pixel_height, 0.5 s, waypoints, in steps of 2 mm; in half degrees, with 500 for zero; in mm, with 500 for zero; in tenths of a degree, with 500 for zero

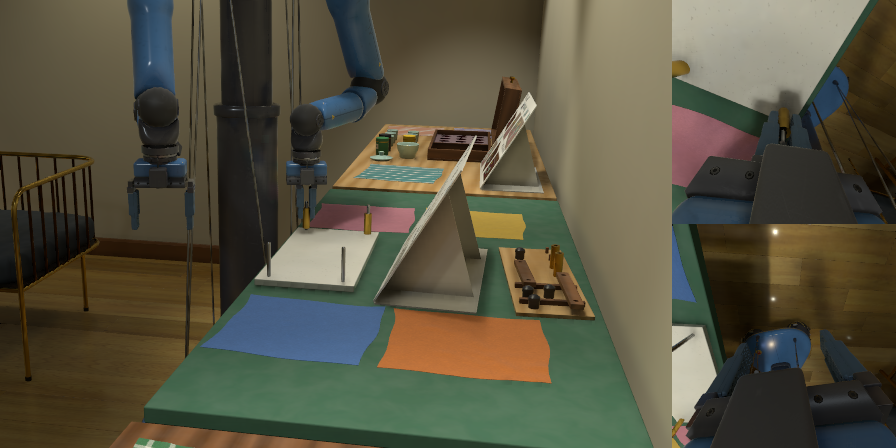R -331 410 1534, 0 100 0, -100 0 -7, 94. L -64 478 1900, 0 100 0, -100 0 -9, 17. Base. Camera 1338, 0 26 97, 100 -2 0

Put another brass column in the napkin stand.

R162221464 L305214427500500500483 B500500500
